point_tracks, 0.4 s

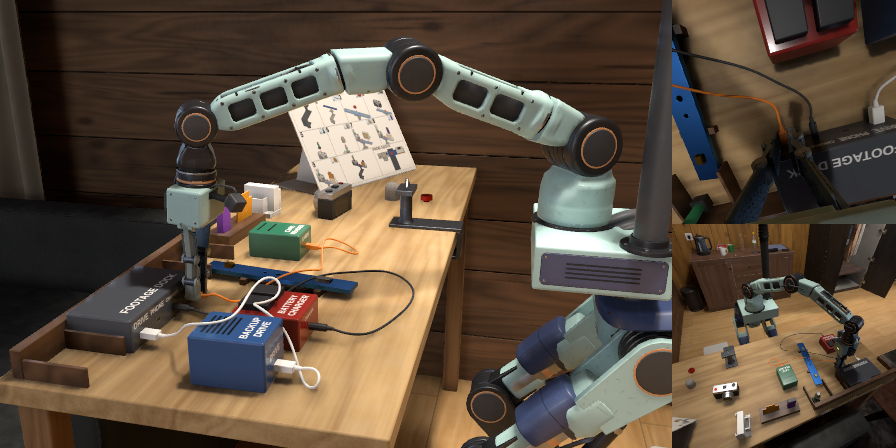R -238 106 1211, -7 94 32, -26 30 -92, 13. Base. Camera 506, -1 -95 -30
0: (195.4, 218.4, 1.172)
1: (199.5, 281.5, 1.226)
2: (190.9, 288.9, 1.196)
base: (0.000, 0.000, 0.000)

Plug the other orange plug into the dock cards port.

0: (199.2, 220.8, 1.172)
1: (199.6, 284.0, 1.224)
2: (192.6, 290.0, 1.199)
